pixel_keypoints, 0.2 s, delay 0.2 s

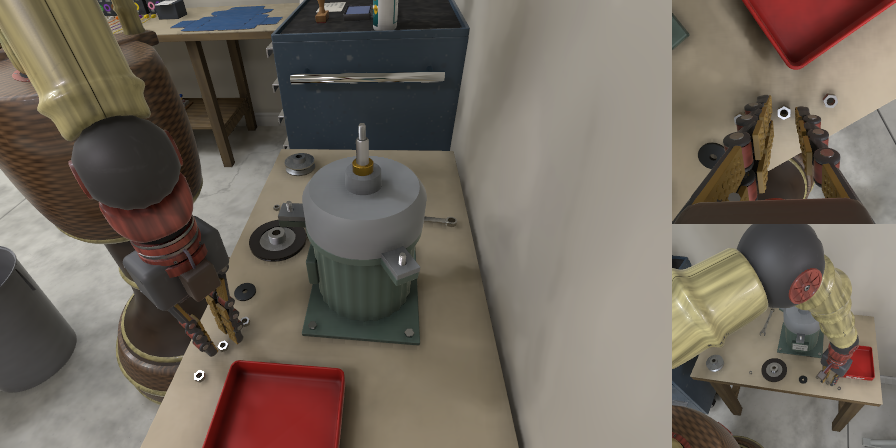R -165 154 501, 6 75 66, -63 54 -55, 22. Camera 1191, -6 -75 -66

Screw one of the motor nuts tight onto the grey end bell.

R357590526396655519372687522
